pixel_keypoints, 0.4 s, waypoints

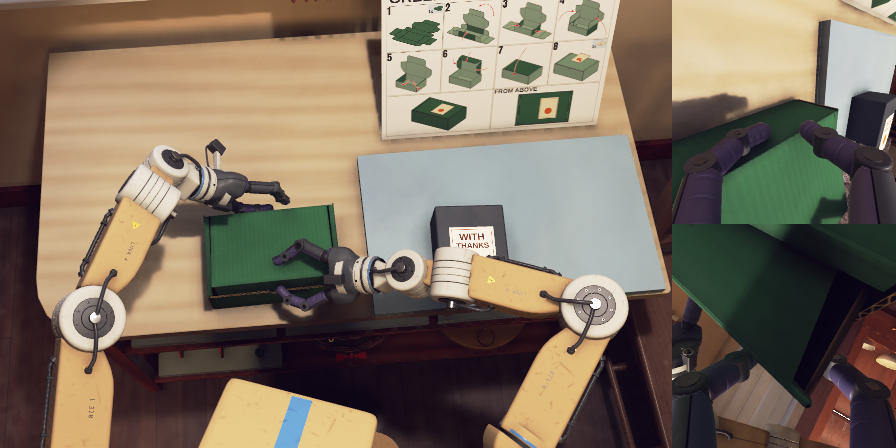R -90 88 1352, -88 4 48, 10 99 9, 34, tips 0 -26 146, 0 24 146. L -110 -36 1424, 69 19 70, 71 -33 -62, 24, tips 0 22 146, 0 -19 146. Base. Camera 1389, 1 -37 -93

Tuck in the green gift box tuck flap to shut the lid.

R507580515445564518448615512t500498500i500503501 L384447500445463501430475499t500500500i500500501 B500500500
